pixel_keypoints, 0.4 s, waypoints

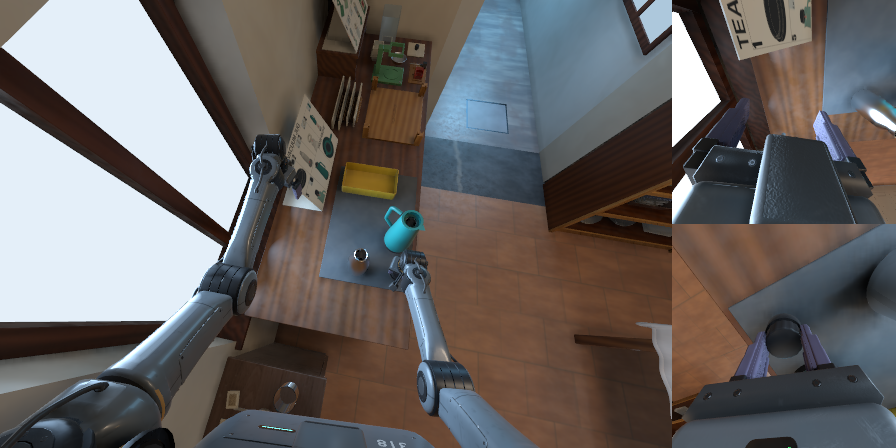R 248 197 991, 0 36 93, -90 -40 15, 45. L -173 -123 840, 0 36 93, 87 45 -18, 94. Base. Camera 1893, 0 -36 -93

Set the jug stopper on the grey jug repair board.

R568562502570579500551565502 L441415500
